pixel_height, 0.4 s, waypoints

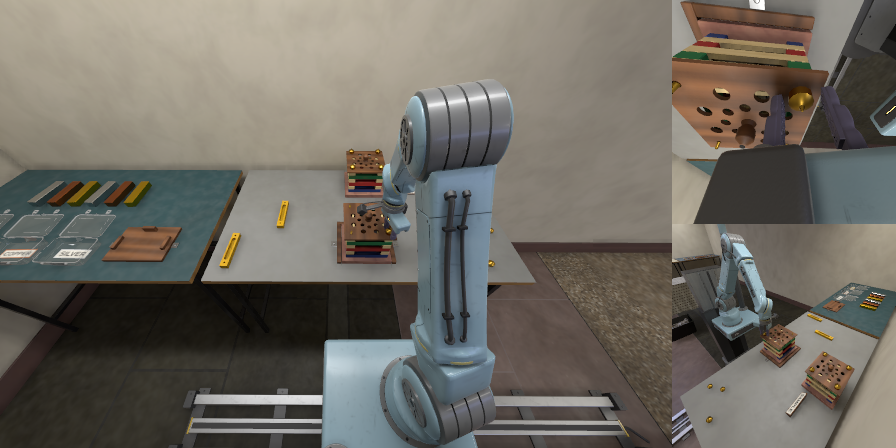R 167 552 477, 0 100 0, 30 0 -95, 37. Base. Camera 713, 0 75 66, 100 0 0

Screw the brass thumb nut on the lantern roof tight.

R384228160500391500500 B500500500
